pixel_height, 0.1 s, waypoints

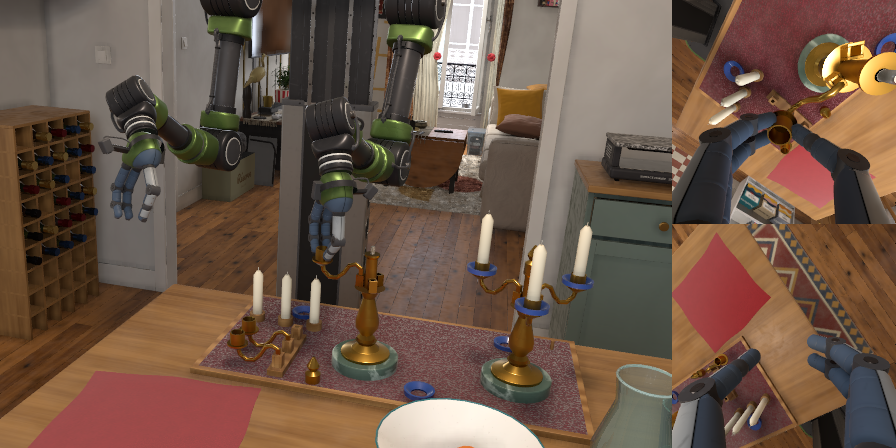R -366 378 1228, -8 94 -33, -73 17 66, 51, tips 0 -35 145, 12 33 146, -12 33 146. L 3 409 1159, -10 99 10, 37 13 -92, 16, tips 0 15 144, 12 -17 146, -12 -20 146. Base. Camera 632, 2 30 96, 100 -6 0

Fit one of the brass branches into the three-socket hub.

R132211254501499500499t500500500i500499500m500499500 L324250221500500500486t500479490i500518493m500518493
